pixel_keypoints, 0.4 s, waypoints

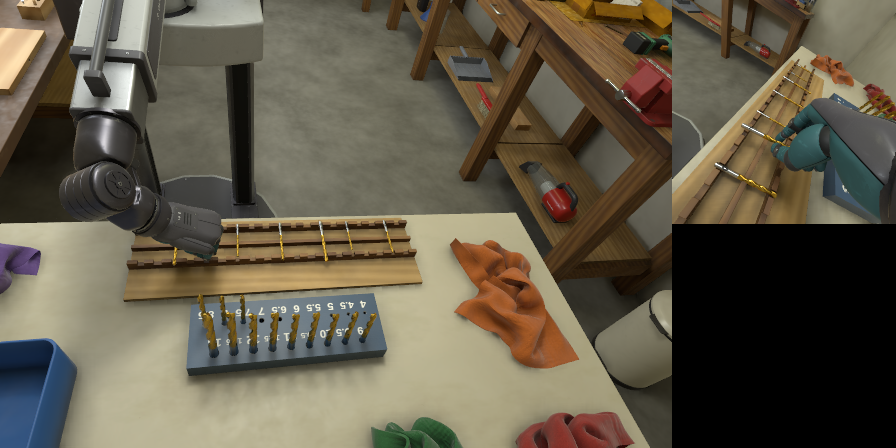R -241 35 738, -18 46 87, 98 -3 22, 0, tips 21 43 122, 21 61 122, 6 29 74, -9 26 81, -17 28 71. Base. Camera 1468, 15 -64 -75

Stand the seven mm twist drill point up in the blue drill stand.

R361472491361528485373528485t501508497i500495499m500500500r500500500l500500500 B500500500
